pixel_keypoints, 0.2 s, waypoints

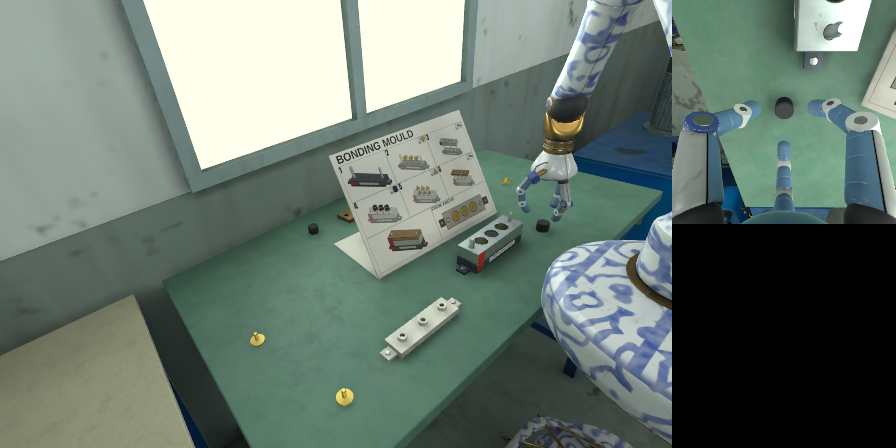R 512 -38 883, 12 85 51, -12 -50 86, 62, tips 0 -38 146, 34 19 146, -34 20 147. Base. Camera 1375, -12 -85 -52

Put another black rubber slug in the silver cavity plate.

R716415509716493514698472504t500506500i493497500m506496500 B500500500
